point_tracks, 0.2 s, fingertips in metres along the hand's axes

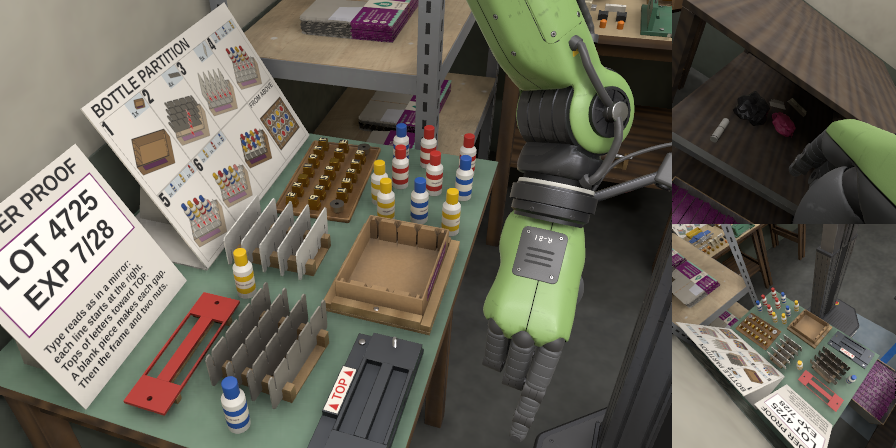R 168 128 561, 5 78 62, -41 58 -70, 72, tips 15 -12 123, 16 105 124, 6 44 74, -10 40 66. Base. Camera 688, -5 -78 -62
0: (553.4, 269.3, 0.486)
1: (541.8, 335.4, 0.593)
2: (519.9, 415.5, 0.528)
3 thumb: (0.015, -0.012, 0.123)
4 index: (0.016, 0.105, 0.124)
5 middle: (0.006, 0.044, 0.074)
6 ring: (-0.010, 0.040, 0.066)
base: (0.000, 0.000, 0.000)

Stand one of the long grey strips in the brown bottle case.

0: (522.5, 264.3, 0.507)
1: (514.8, 337.5, 0.607)
2: (492.3, 398.6, 0.554)
3 thumb: (0.015, 0.000, 0.124)
4 index: (0.015, 0.094, 0.125)
base: (0.000, 0.000, -0.001)
